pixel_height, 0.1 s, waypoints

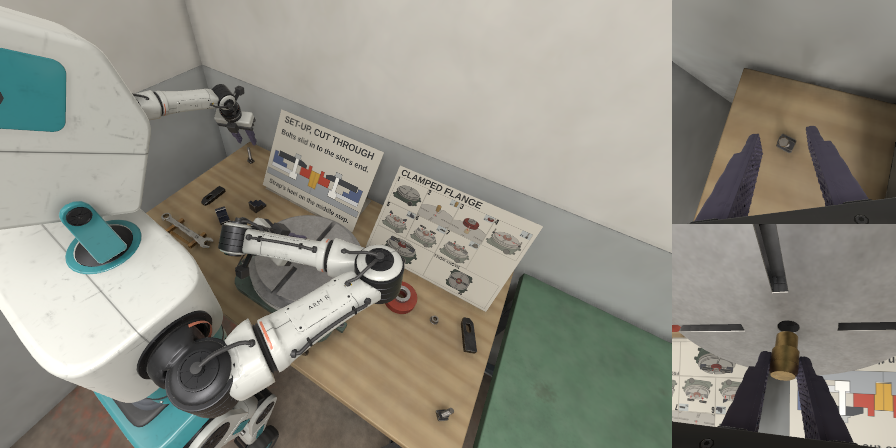R -46 699 503, 52 71 48, -68 -1 74, 29. L -317 750 1042, 6 91 40, 99 0 -16, 48. Base. Camera 862, 4 77 64, 100 -6 0

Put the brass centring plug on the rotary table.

R305248138500500500471 L246139112 B500500500
